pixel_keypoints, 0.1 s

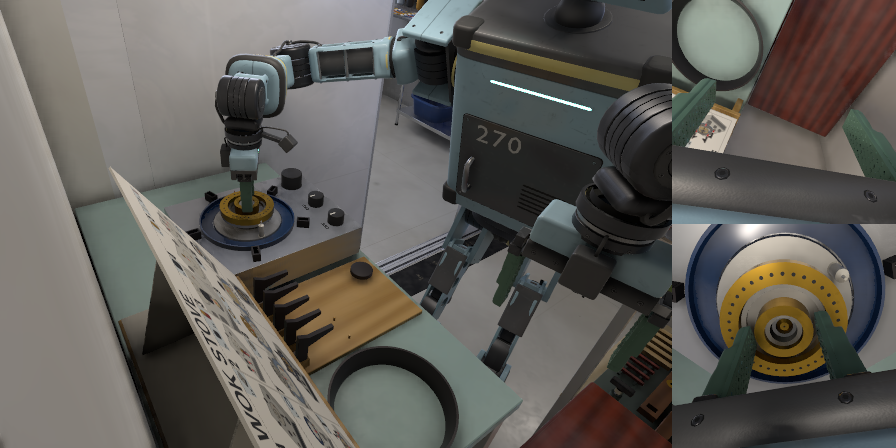R -180 -54 862, -7 80 59, 10 60 -80, 51. L 232 104 443, -8 80 59, 75 44 -50, 110. Base. Camera 1426, 8 -80 -59

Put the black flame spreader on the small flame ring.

R425370480 L770511500
